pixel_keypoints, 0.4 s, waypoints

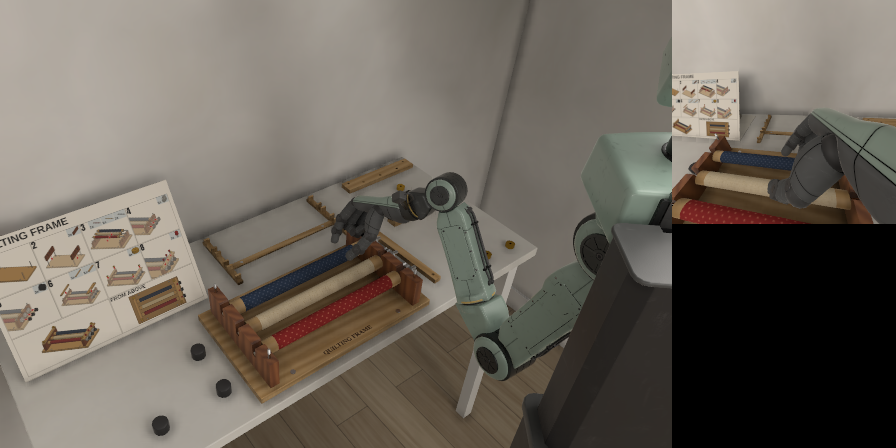R 18 46 1301, -57 80 21, -51 -54 67, 26, tips 19 25 148, 20 88 150, 8 53 89, -14 49 79. Base. Camera 1871, 4 -77 -63

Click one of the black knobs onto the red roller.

R471526421462604451452588447t500500500i500501500m500500500r500500500 B500500500
